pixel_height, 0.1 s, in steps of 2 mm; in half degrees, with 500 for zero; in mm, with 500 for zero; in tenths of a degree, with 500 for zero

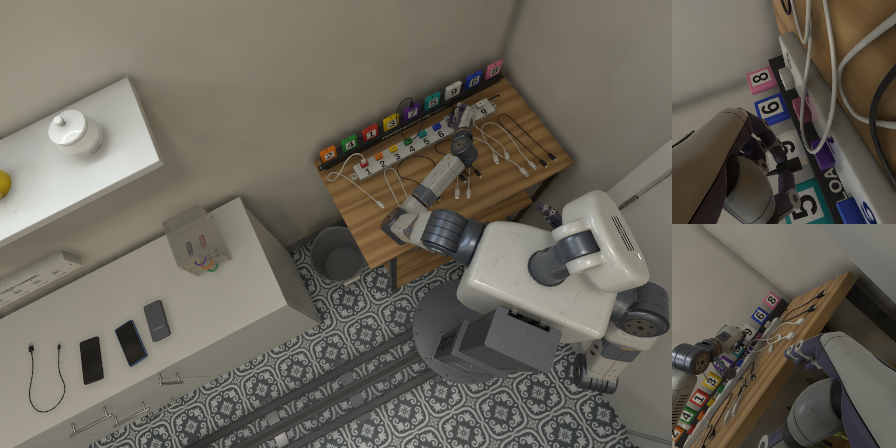R 482 1415 453, -92 -2 40, 40 -1 92, 96, tips 15 -12 123, 21 106 124, 4 106 125, -13 107 122, -28 104 102. L 233 1364 866, -53 38 76, -81 3 -58, 2, tips 18 -34 106, 19 -59 108, 7 -44 64, -10 -42 57, -22 -41 52. Base. Camera 2256, -13 94 32, 99 13 0

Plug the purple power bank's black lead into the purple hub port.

L450111445500502500498t500497499i500503499m500500500r500500500l501500500
